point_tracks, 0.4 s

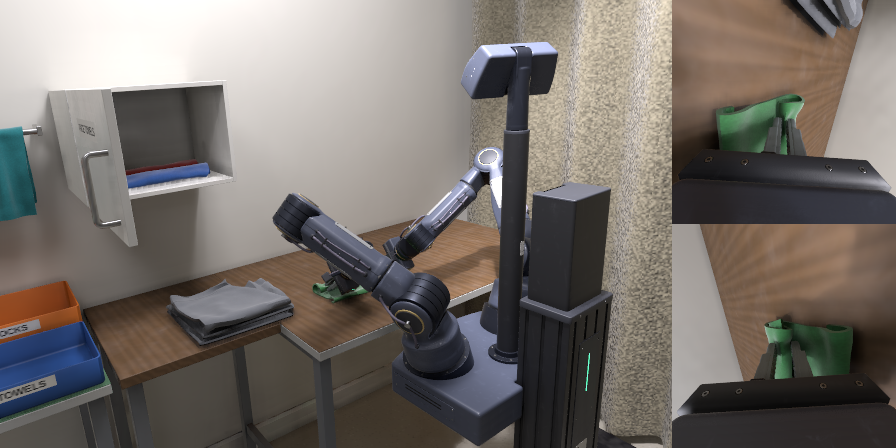R 162 146 1729, -41 46 79, 42 86 -29, 21. L -18 192 1605, -41 46 79, -41 -86 29, 7. Base. Camera 665, -6 -96 -28
0: (401.3, 251.4, 1.634)
1: (380.4, 261.1, 1.735)
2: (385.9, 271.9, 1.723)
10: (345.6, 269.6, 1.510)
11: (327.3, 280.7, 1.609)
12: (330.9, 288.6, 1.601)
base: (0.000, 0.000, 0.000)

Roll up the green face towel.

0: (400.8, 250.5, 1.635)
1: (380.0, 260.2, 1.736)
2: (385.5, 271.1, 1.724)
10: (345.6, 269.6, 1.511)
11: (327.3, 280.8, 1.609)
12: (330.8, 288.5, 1.601)
